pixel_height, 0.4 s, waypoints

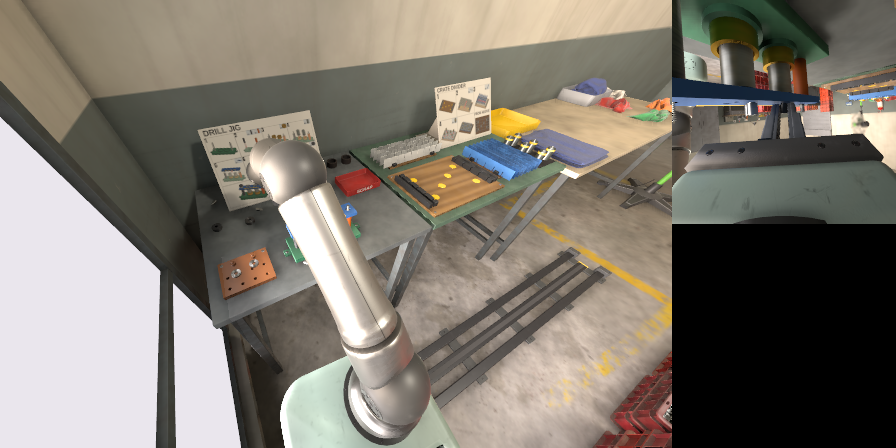R -34 479 527, 85 50 -18, 21 0 98, 10. Base. Head -22 46. Camera 599, 0 72 69, 100 0 0

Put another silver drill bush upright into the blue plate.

R324208120500500500515 B500500500 E500500
